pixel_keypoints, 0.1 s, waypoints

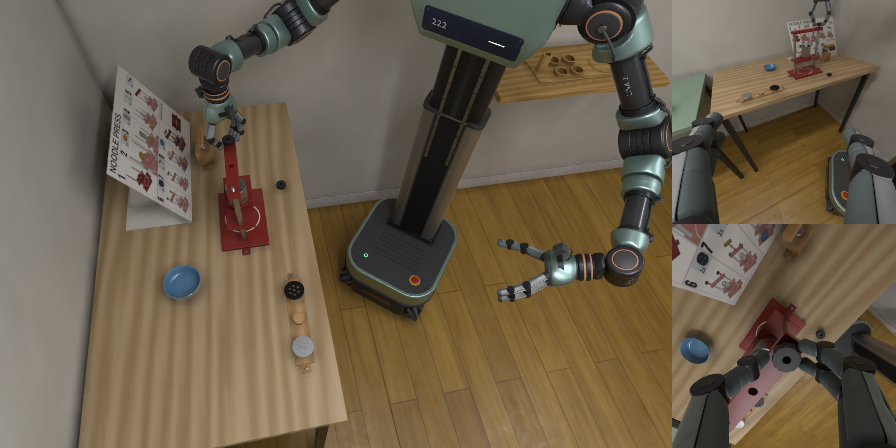R -289 -224 1172, -5 54 84, 63 -64 45, 31, tips 0 -25 146, 12 24 147, -12 24 147. L 390 103 1025, -91 6 40, 23 -74 63, 126, tips 0 75 145, 12 -74 147, -12 -74 147. Base. Camera 1152, 5 -54 -84

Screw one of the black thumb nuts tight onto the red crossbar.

R383321500386379503397367498t500507500i500495500m500495500 L723562500 B501500500
